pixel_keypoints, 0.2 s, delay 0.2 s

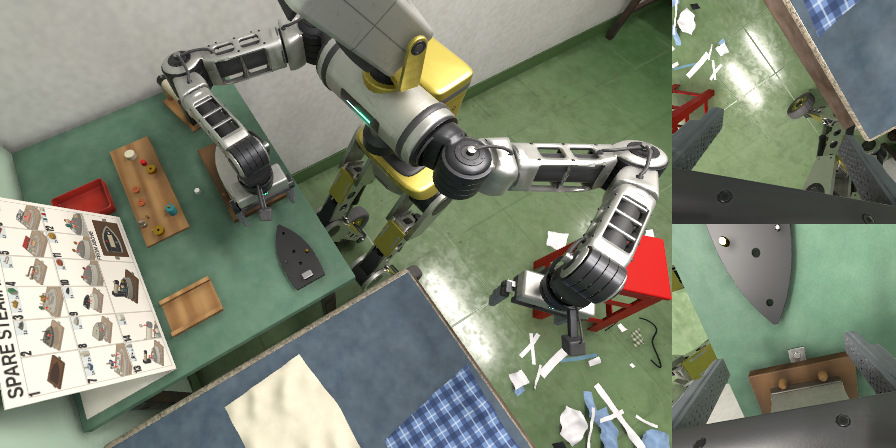R -157 -35 880, 1 42 91, -87 46 -20, 110. L 357 160 711, 2 43 90, -95 -26 14, 110. Base. Camera 863, -1 -43 -90

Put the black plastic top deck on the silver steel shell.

R446490472478505476427545475 L721600500653610500723640500 B500500500
